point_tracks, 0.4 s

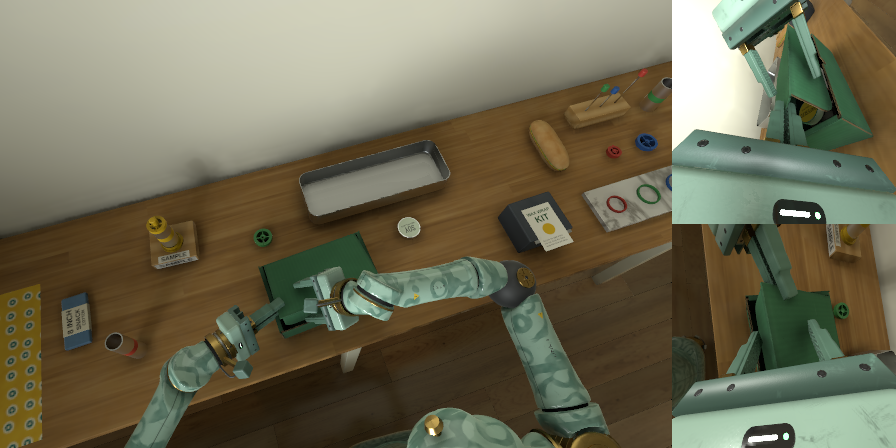R -63 162 852, -63 19 75, -33 -94 -3, 65. L -120 171 843, 74 -49 46, 6 73 68, 4. Base. Camera 962, 0 -43 -90
0: (341.7, 296.9, 0.762)
1: (311.9, 318.9, 0.854)
2: (298.4, 281.1, 0.851)
10: (227.2, 341.0, 0.788)
11: (278.1, 308.6, 0.851)
12: (276.3, 301.7, 0.835)
base: (0.000, 0.000, 0.000)

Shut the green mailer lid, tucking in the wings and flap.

0: (350.0, 301.7, 0.759)
1: (321.2, 328.8, 0.848)
2: (305.9, 286.2, 0.851)
10: (228.5, 343.9, 0.794)
11: (278.8, 311.0, 0.856)
12: (277.3, 304.8, 0.840)
